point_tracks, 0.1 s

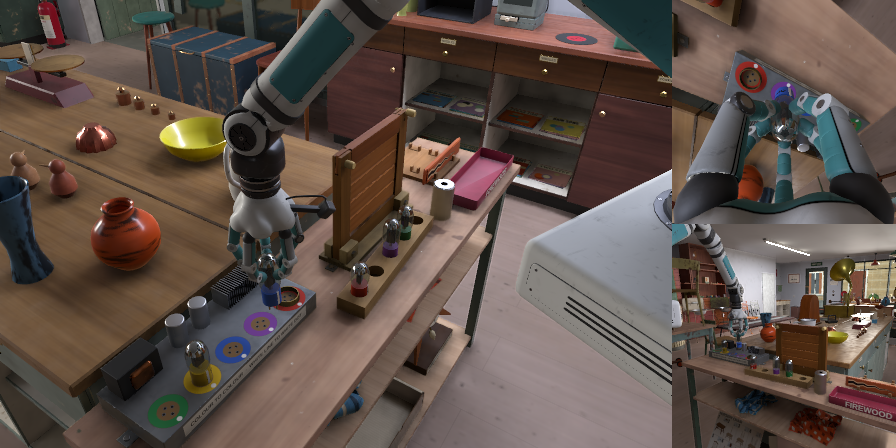R -111 69 877, 0 81 58, -86 30 -41, 30, tips 0 -21 145, 22 -6 146, 14 19 145, -14 20 146, -21 -7 145. Base. Camera 746, 0 -82 -58
0: (261.7, 204.2, 0.808)
1: (281.5, 259.8, 0.888)
2: (253.9, 269.7, 0.867)
3: (0.000, -0.021, 0.145)
4: (0.022, -0.006, 0.146)
5: (0.014, 0.019, 0.145)
6: (-0.014, 0.020, 0.146)
7: (-0.021, -0.007, 0.145)
base: (0.000, 0.000, 0.000)

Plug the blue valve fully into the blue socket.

0: (235.4, 225.3, 0.792)
1: (256.6, 280.2, 0.871)
2: (230.2, 290.5, 0.851)
3: (0.000, 0.015, 0.117)
4: (-0.026, 0.007, 0.100)
5: (-0.014, -0.019, 0.101)
6: (0.016, -0.020, 0.101)
7: (0.024, 0.008, 0.101)
